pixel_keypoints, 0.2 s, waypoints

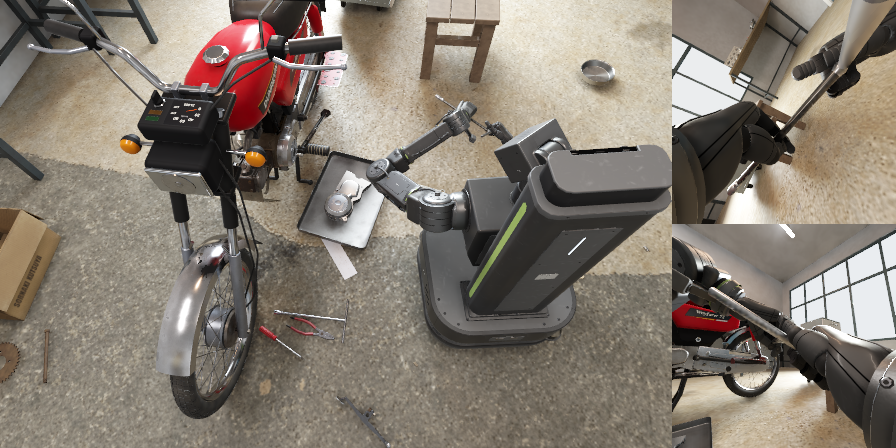R 526 -335 1558, -89 -1 46, -14 -94 -30, 0, tips 54 80 66, 19 38 47, 4 37 45, -11 36 39, -24 37 43. L 474 -389 1562, 5 5 100, -62 78 -1, 0, tips 9 -46 98, 16 -34 101, 5 -39 52, -9 -36 47, -18 -35 43. Base. Camera 1551, -7 -47 -88

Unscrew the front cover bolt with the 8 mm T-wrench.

R677359500642367501642359501t500499501i500503500m500502499r500502499l500501499 L635326499624347500629336499t514469473i508531471m500501501r500500500l500500500
